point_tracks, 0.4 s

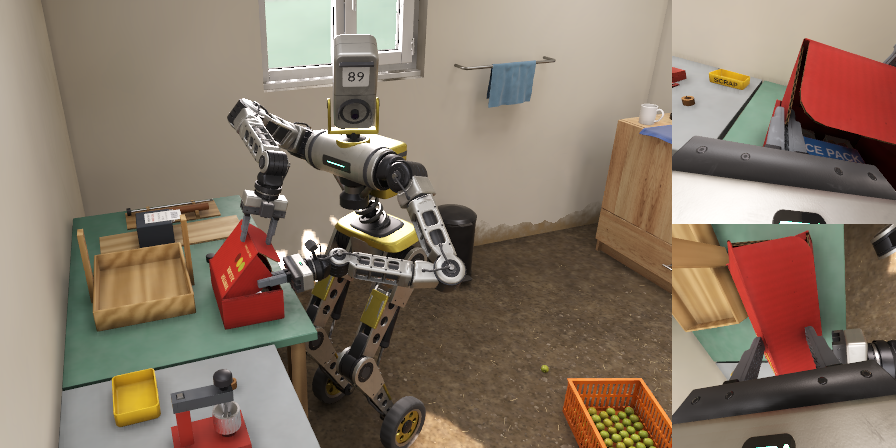R -209 37 1601, -26 91 33, 92 12 37, 58. L -187 147 1545, -93 22 -30, -37 -42 83, 2. Base. Camera 909, -1 -90 -43
0: (265.1, 194.8, 1.561)
1: (240.7, 235.4, 1.586)
2: (269.4, 238.7, 1.615)
10: (305.6, 269.5, 1.581)
11: (259.7, 278.8, 1.554)
12: (262.1, 283.2, 1.536)
base: (0.000, 0.000, 0.000)

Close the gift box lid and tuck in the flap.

0: (251.0, 202.9, 1.559)
1: (234.1, 245.8, 1.594)
2: (263.3, 244.6, 1.618)
10: (305.4, 269.1, 1.581)
11: (259.4, 278.3, 1.554)
12: (261.9, 282.8, 1.535)
